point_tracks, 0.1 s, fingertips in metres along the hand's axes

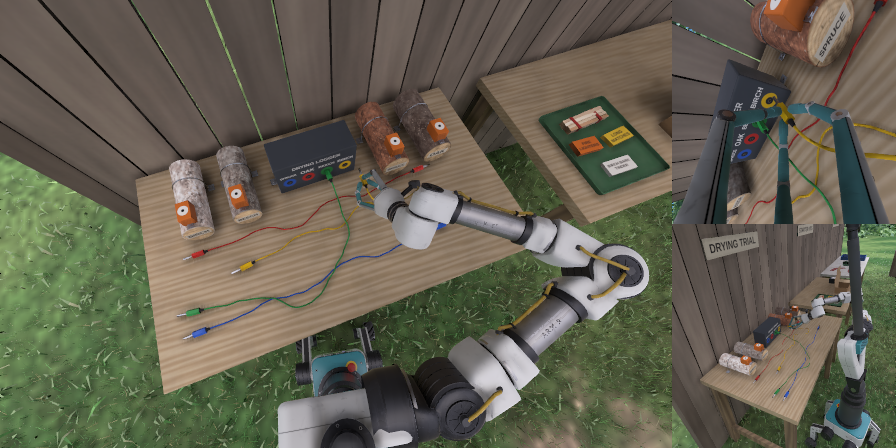R 89 -132 856, -31 -49 81, 15 82 56, 14, tips 0 -10 199, 13 6 200, -13 6 200. Base. Camera 845, 0 -36 -93
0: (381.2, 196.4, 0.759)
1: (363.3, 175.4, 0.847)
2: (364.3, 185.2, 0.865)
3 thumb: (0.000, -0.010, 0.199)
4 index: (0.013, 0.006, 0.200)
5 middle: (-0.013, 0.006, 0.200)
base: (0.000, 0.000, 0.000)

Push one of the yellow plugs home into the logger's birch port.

0: (373.4, 195.2, 0.785)
1: (354.7, 177.5, 0.875)
2: (355.7, 183.2, 0.886)
3 thumb: (0.000, -0.008, 0.199)
4 index: (0.004, 0.004, 0.197)
5 middle: (-0.005, 0.003, 0.197)
base: (0.000, 0.000, -0.001)
